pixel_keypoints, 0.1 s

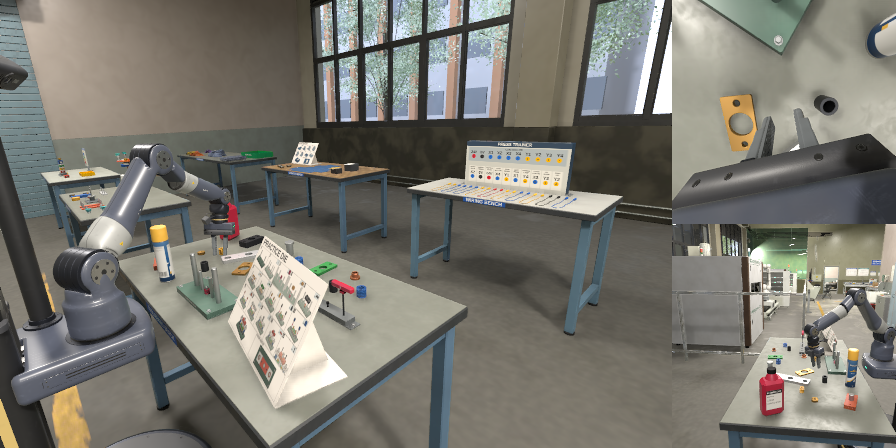R -462 113 1432, -2 99 11, -100 -2 0, 30. Base. Camera 580, -4 -96 -29

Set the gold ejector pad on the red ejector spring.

R380497515388539525376541522 B500500500
